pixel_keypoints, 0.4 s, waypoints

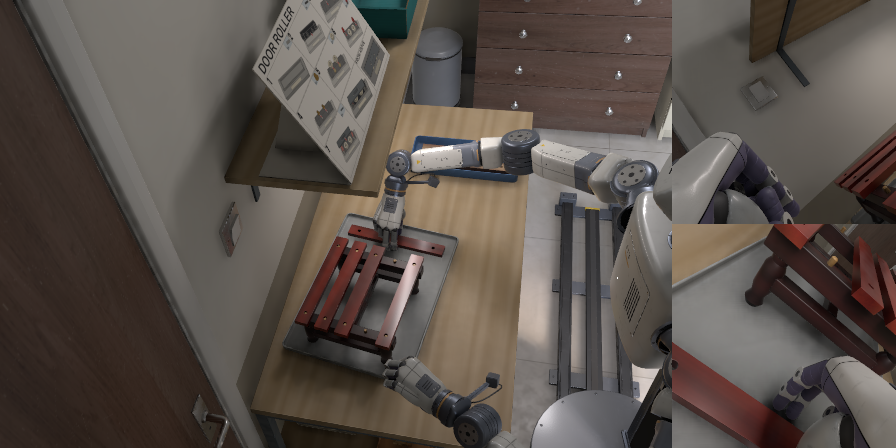R 168 41 1921, 10 66 75, -37 72 -59, 44, tips 16 17 125, 24 76 125, 6 76 125, -10 40 66, -22 39 59. L 123 309 1424, -48 10 87, 58 79 22, 0, tips 21 -44 81, 18 -48 124, 6 -44 74, -10 -40 66, -22 -38 59. Base. Camera 1504, -10 -65 -75

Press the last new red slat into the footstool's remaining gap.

R556478500560511498555529502t499509500i500491500m500491500r500500500l500501500 L591725500t500499500i500500500m500500500r500500500l500500501 B500500500
